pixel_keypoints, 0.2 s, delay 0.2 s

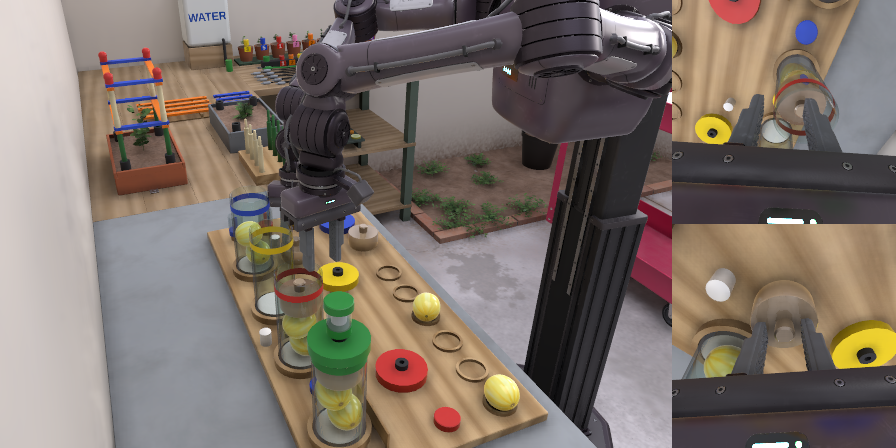R -88 30 1281, -2 95 30, 99 6 -13, 32. L -21 51 912, 0 87 49, -83 28 -49, 38. Base. Camera 727, -1 -87 -49

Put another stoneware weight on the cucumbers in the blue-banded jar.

R460439499453518497465519500 L545508512528639475555577546 B500500500
